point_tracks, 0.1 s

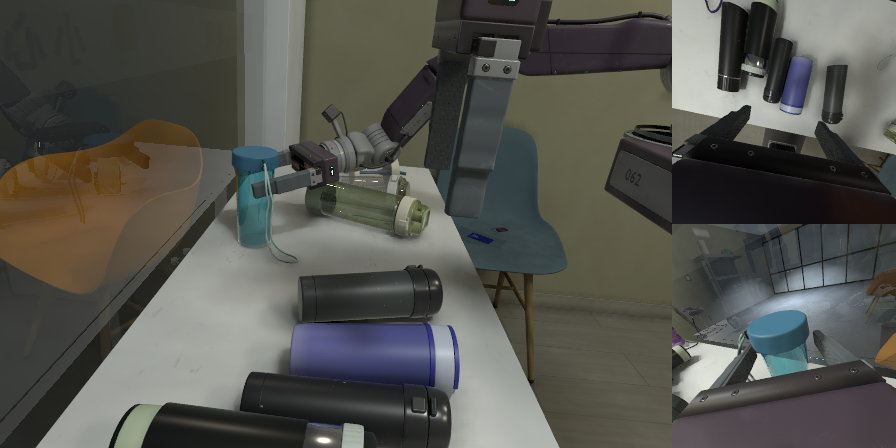R -147 -77 771, -89 28 -36, -45 -40 80, 97. L 95 -41 376, -8 91 40, 6 -40 92, 110. Camera 371, 8 -91 -40
0: (312.6, 161.7, 0.814)
1: (260.1, 189.7, 0.724)
2: (239.8, 167.9, 0.818)
10: (477.7, 16.9, 0.328)
11: (436.8, 154.0, 0.436)
12: (464.9, 201.0, 0.316)

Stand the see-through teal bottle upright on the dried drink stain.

0: (313.3, 161.2, 0.814)
1: (260.9, 189.2, 0.724)
2: (240.4, 167.3, 0.818)
10: (477.9, 16.9, 0.328)
11: (436.8, 154.0, 0.436)
12: (464.9, 201.2, 0.316)
